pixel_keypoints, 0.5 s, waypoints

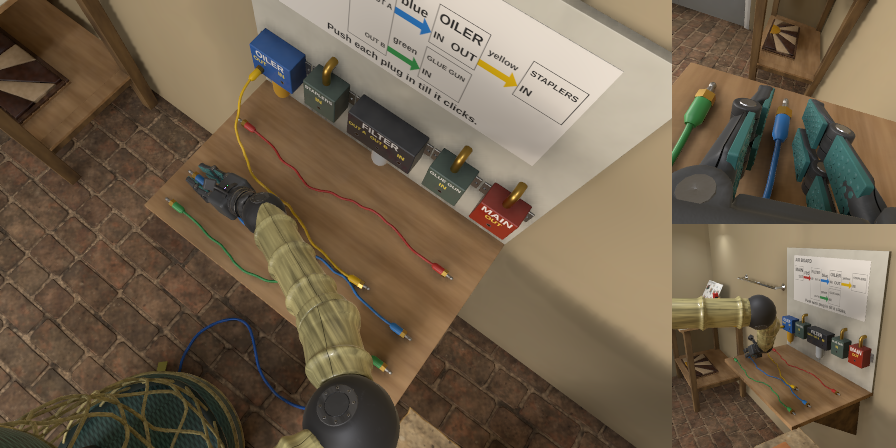R -302 -100 1086, -69 -35 63, 61 -75 26, 30. Camera 1851, 3 -31 -95

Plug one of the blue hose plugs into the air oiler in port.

R395456517359444516374421516
